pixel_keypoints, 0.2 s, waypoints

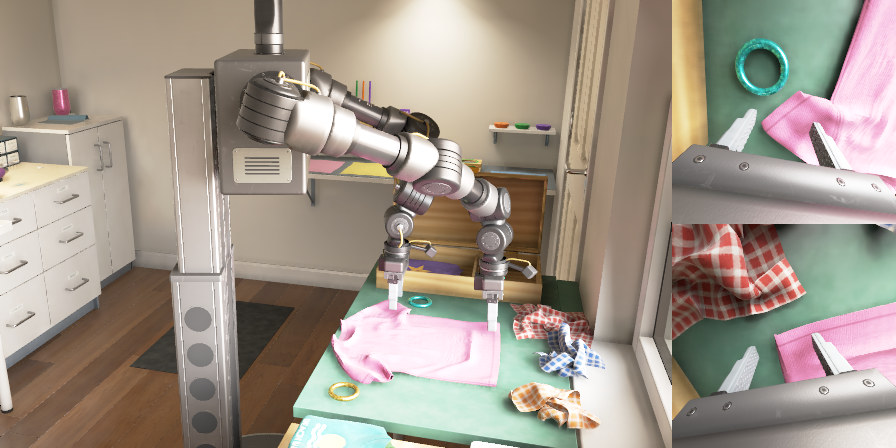R 380 230 1625, 4 96 27, -25 27 -93, 75. L 155 192 1739, -1 95 31, -25 30 -92, 75. Base. Camera 742, 1 -95 -31

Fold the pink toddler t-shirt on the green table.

R656576503655636500654657504 L560550502555625504561605500
